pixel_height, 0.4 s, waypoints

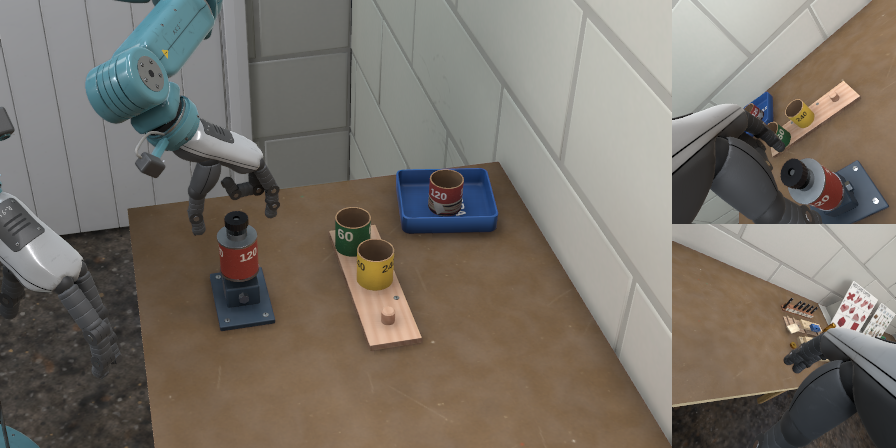R -245 654 694, 0 100 0, 85 0 -53, 96, tips 15 -12 123, 21 106 124, 4 106 125. L -120 783 1033, 1 100 0, -93 0 -36, 51, tips 15 -2 125, 15 -91 125, 7 -44 74. Base. Camera 916, 0 61 79, 100 0 0

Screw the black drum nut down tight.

R056331262 L204217132500500501501t500500500i500500500m500500500 B500500500
